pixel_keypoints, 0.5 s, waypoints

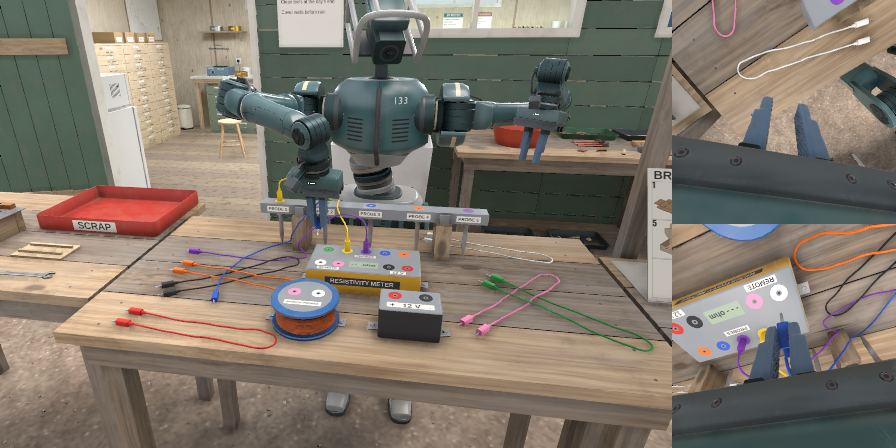R -39 -8 958, 5 83 55, -97 -10 23, 12. L 498 -172 1101, -14 94 30, -60 -32 73, 26. Base. Camera 539, 0 -92 -40

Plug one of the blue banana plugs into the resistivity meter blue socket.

R529446489543489528534487527 L704328500683397500699402500 B500500500
